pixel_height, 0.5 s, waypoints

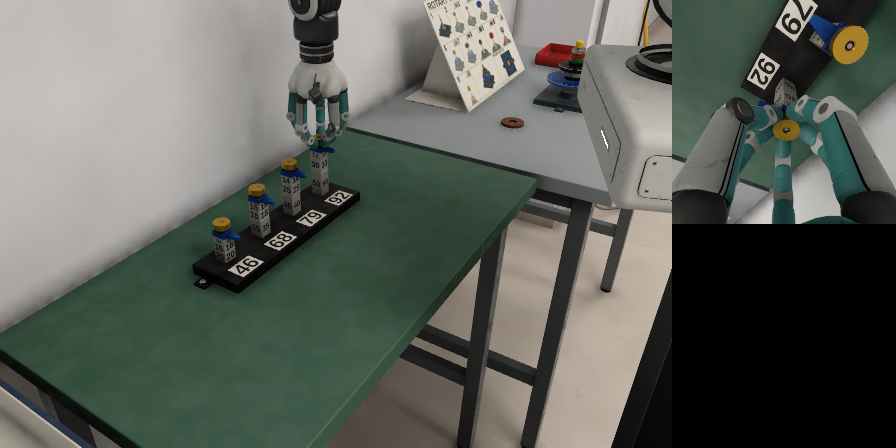R -39 462 1052, 0 100 0, -58 0 82, 23, tips 0 -16 146, 17 -7 146, 13 17 146, -13 16 146, -16 -5 146. Base. Camera 599, -1 53 85, 100 2 0

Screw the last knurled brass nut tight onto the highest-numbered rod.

R316136139500620501485t500511493i484508490m488485490r513487490l518506489 B500500500
